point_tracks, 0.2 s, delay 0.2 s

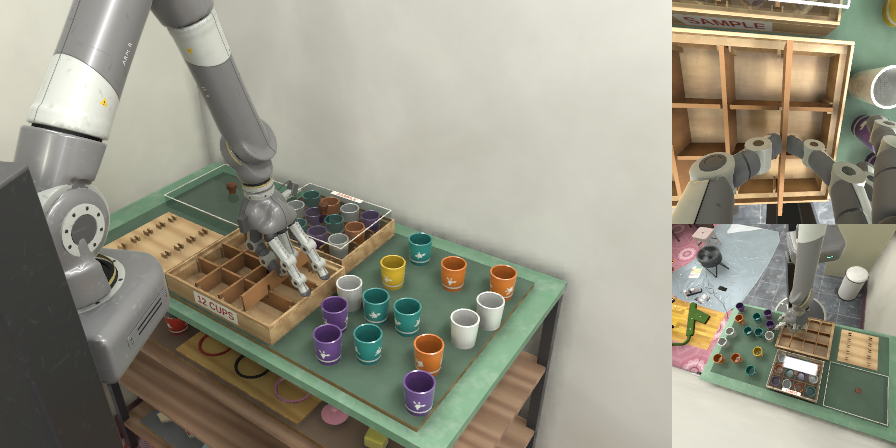R -121 89 1280, 14 85 51, 78 22 -59, 0, tips 0 -13 175, 30 100 175, 0 9 177, -30 100 175. Base. Camera 835, -5 -85 -52
0: (264.7, 216.4, 1.218)
1: (272.9, 264.6, 1.285)
2: (279.9, 267.1, 1.274)
3: (0.000, -0.013, 0.175)
4: (0.030, 0.100, 0.175)
5: (0.000, 0.009, 0.177)
6: (-0.030, 0.100, 0.175)
base: (0.000, 0.000, 0.000)

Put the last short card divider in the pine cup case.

0: (264.4, 222.4, 1.225)
1: (272.6, 270.0, 1.292)
2: (279.6, 272.6, 1.281)
3: (0.000, 0.006, 0.166)
5: (0.000, -0.020, 0.161)
